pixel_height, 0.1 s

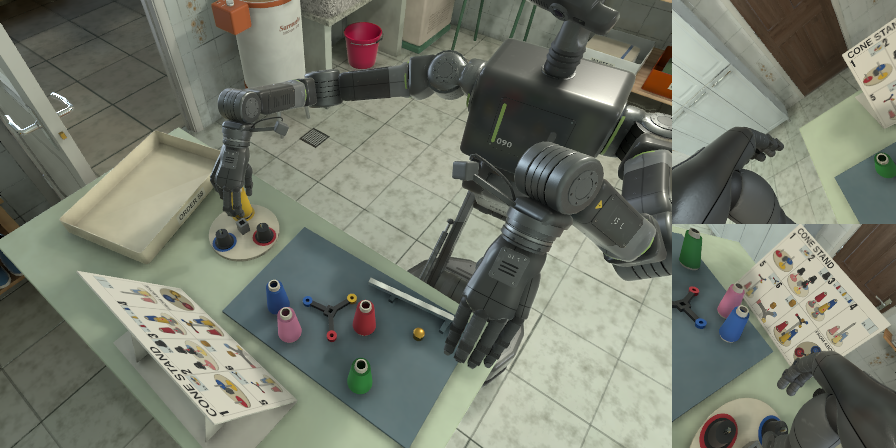R -230 774 690, 0 100 0, -27 0 -96, 50, tips 15 15 124, 23 79 125, 6 80 125, -10 41 64, -22 40 57. L 182 561 282, 0 100 0, 56 0 83, 96, tips 15 12 123, 21 -106 124, 4 -106 125, -13 -107 122, -28 -104 102. Camera 941, -1 78 63, 100 1 0

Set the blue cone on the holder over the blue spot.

R249216170500518500500t500500500i501500500m500500500r500500501l501500501 L471315380500500500500
